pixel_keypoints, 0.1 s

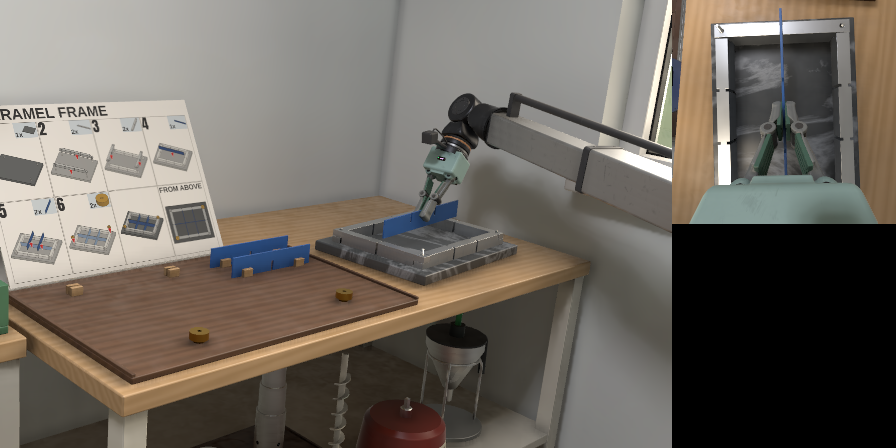R 173 -23 1822, -45 86 -23, -77 -24 59, 2. Base. Camera 521, 9 -96 -26

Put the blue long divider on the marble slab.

R612406499590485500583482499 B500500500
